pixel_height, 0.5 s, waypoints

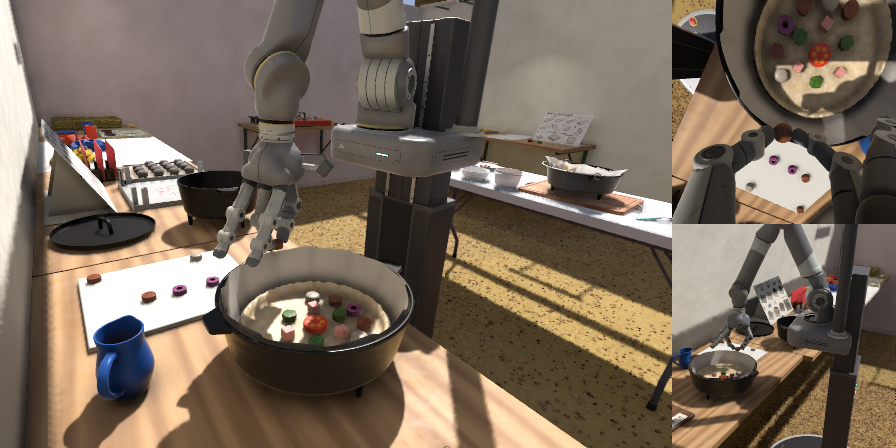R -99 272 645, -1 100 -2, -38 -3 -92, 22, tips 0 -25 175, 30 119 162, 0 21 178, -30 120 161. Base. Camera 439, 2 35 94, 100 -5 0

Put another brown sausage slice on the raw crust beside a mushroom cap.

R290252151500502499498t500501500i500503498m500498499r500500499 B500500500
